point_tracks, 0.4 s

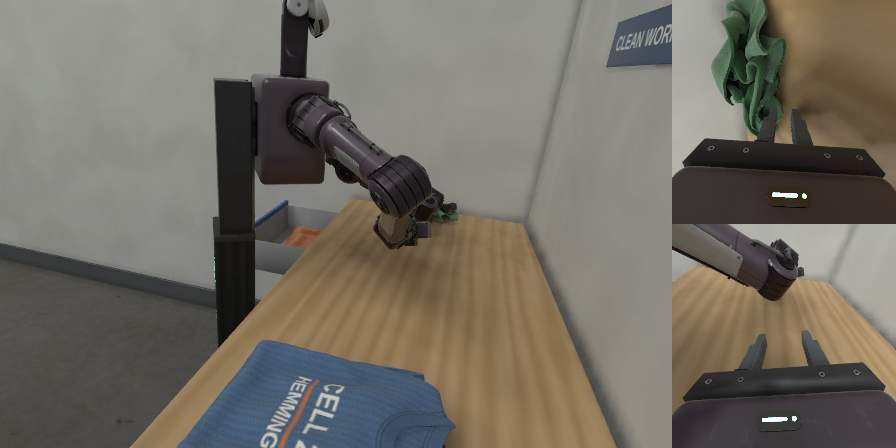R 255 21 1267, 42 3 91, 91 -4 -42, 50. L 349 -24 1647, 4 31 95, -17 94 -30, 20. Base. Camera 1372, 7 -93 -36
0: (407.2, 229.1, 1.158)
1: (406.3, 230.1, 1.281)
2: (428.8, 229.4, 1.252)
10: (427.0, 206.4, 1.533)
11: (421.3, 221.5, 1.641)
12: (422.3, 212.4, 1.653)
base: (0.000, 0.000, 0.000)

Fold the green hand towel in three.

0: (403.5, 233.4, 1.163)
1: (406.8, 228.3, 1.284)
2: (428.3, 233.0, 1.250)
10: (426.9, 207.4, 1.537)
11: (420.1, 221.9, 1.646)
12: (421.9, 212.8, 1.657)
